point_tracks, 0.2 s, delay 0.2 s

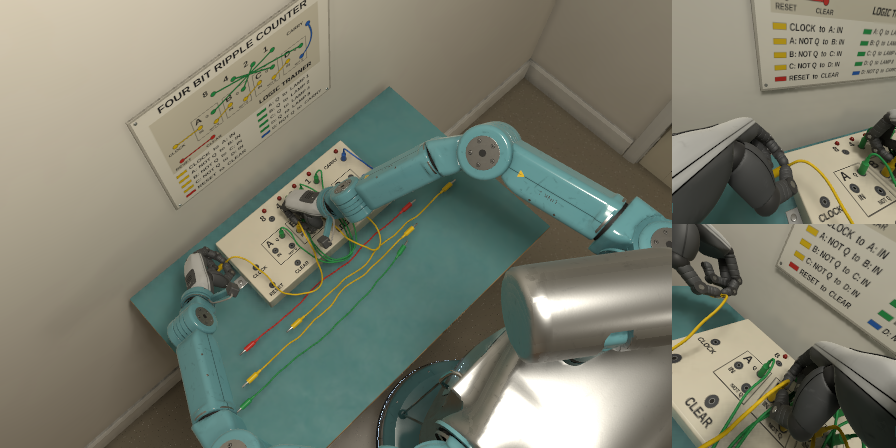R -80 2 1423, -10 50 86, -80 -56 23, 0, tips 18 37 105, 19 54 107, 6 44 68. L -230 81 1362, 47 -12 87, 68 67 -28, 0, tips 17 -38 106, 19 -53 108, 6 -44 66. Base. Camera 1387, 0 -38 -93
0: (301.8, 194.7, 1.320)
1: (302.2, 226.6, 1.421)
2: (295.0, 221.5, 1.425)
3: (0.018, 0.037, 0.105)
4: (0.019, 0.054, 0.107)
5: (0.006, 0.044, 0.068)
10: (187.1, 272.3, 1.257)
11: (228.5, 265.0, 1.359)
12: (222.4, 258.4, 1.365)
13: (0.017, -0.038, 0.106)
14: (0.019, -0.053, 0.108)
15: (0.006, -0.044, 0.066)
base: (0.000, 0.000, 0.000)

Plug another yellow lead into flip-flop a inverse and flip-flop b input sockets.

0: (306.4, 182.5, 1.297)
1: (306.3, 217.5, 1.396)
2: (297.2, 211.1, 1.401)
3: (0.018, 0.033, 0.106)
4: (0.018, 0.062, 0.108)
5: (0.007, 0.043, 0.075)
10: (193.8, 264.6, 1.228)
11: (235.0, 254.5, 1.331)
12: (228.3, 248.1, 1.335)
13: (0.018, -0.041, 0.105)
14: (0.019, -0.050, 0.106)
